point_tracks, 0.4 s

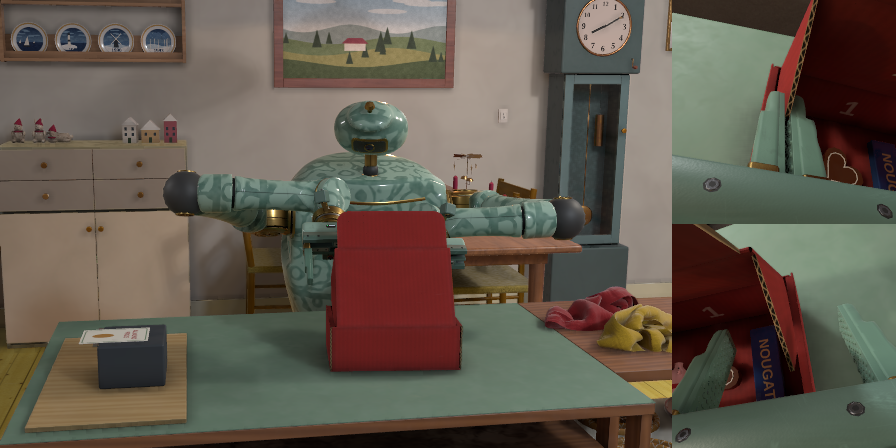R -5 100 1632, 5 74 -67, -100 1 -7, 76. L 209 111 1653, 6 54 -84, -100 -1 -8, 2. Base. Camera 545, 1 -98 -18
0: (329.1, 228.2, 1.712)
1: (357.5, 275.2, 1.635)
2: (306.8, 275.9, 1.629)
10: (434.0, 245.8, 1.753)
11: (438.2, 281.0, 1.652)
12: (449.5, 281.0, 1.654)
base: (0.000, 0.000, 0.000)

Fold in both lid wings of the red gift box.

0: (328.8, 215.0, 1.711)
1: (356.8, 263.8, 1.640)
2: (306.2, 264.4, 1.633)
10: (434.0, 246.0, 1.754)
11: (437.9, 280.9, 1.652)
12: (449.7, 281.0, 1.654)
